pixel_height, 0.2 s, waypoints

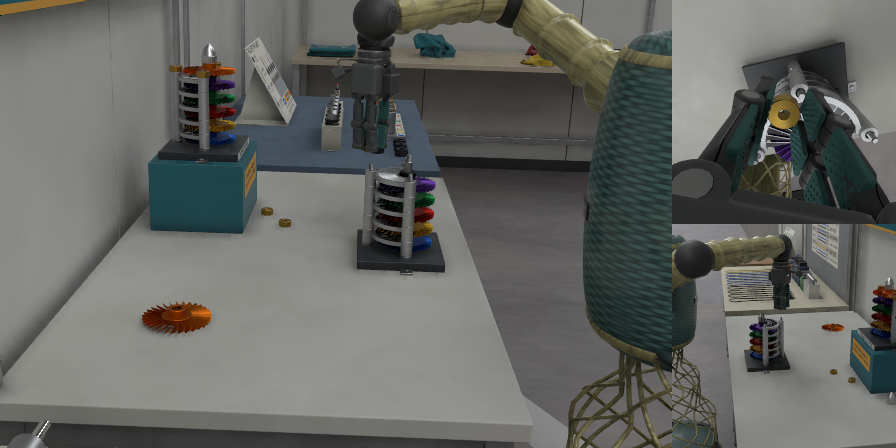R 76 339 1625, -1 100 0, 52 0 85, 25. Base. Camera 579, 1 30 95, 100 -3 0

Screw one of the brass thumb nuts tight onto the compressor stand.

R388126258500476499475 B500500500
